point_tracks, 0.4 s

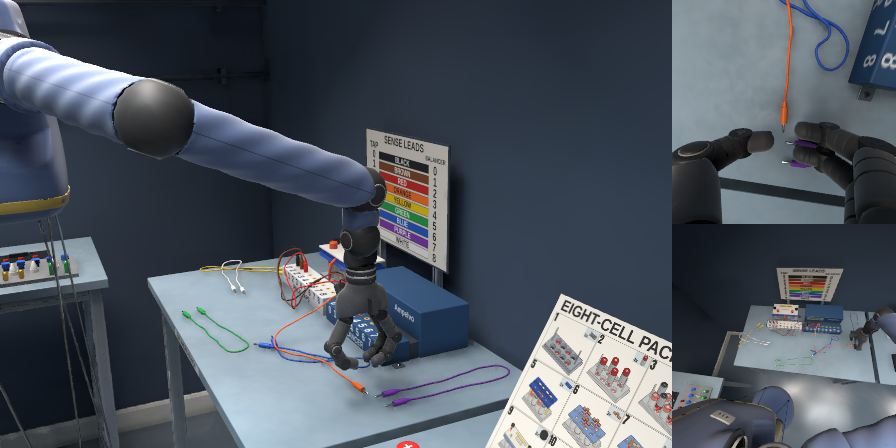R 54 283 1409, 3 97 22, 86 -13 49, 22, tips 0 -23 158, 15 21 160, -15 22 160. Base. Camera 690, -2 -97 -25
0: (360.6, 307.3, 1.382)
1: (352.9, 366.5, 1.399)
2: (370.5, 361.6, 1.419)
3: (0.000, -0.023, 0.158)
4: (0.015, 0.021, 0.160)
5: (-0.015, 0.022, 0.160)
base: (0.000, 0.000, 0.000)

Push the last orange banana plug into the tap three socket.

0: (356.9, 311.6, 1.399)
1: (349.6, 370.2, 1.414)
2: (367.4, 365.2, 1.435)
3: (0.000, -0.023, 0.159)
4: (0.015, 0.022, 0.160)
